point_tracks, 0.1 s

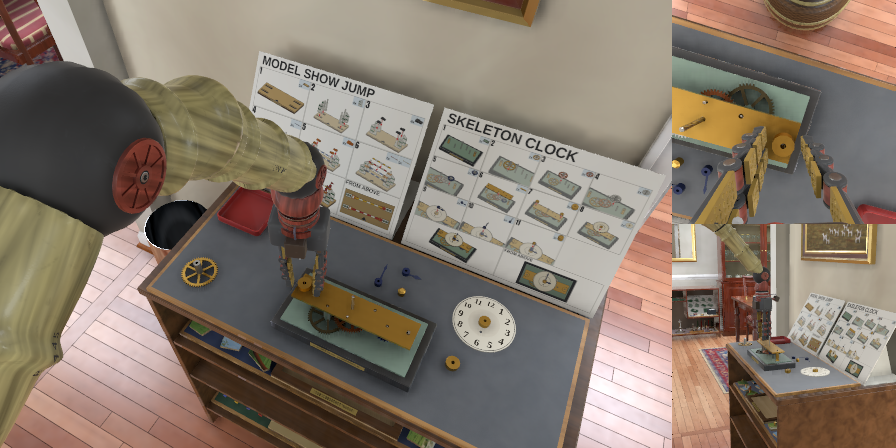R -58 99 934, -1 63 77, -99 -11 8, 39. Base. Camera 895, 1 -64 -77
0: (299.8, 237.2, 0.841)
1: (318.7, 279.7, 0.932)
2: (286.9, 275.7, 0.937)
base: (0.000, 0.000, 0.000)

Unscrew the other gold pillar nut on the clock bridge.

0: (299.7, 238.2, 0.843)
1: (318.6, 280.4, 0.934)
2: (286.8, 276.4, 0.939)
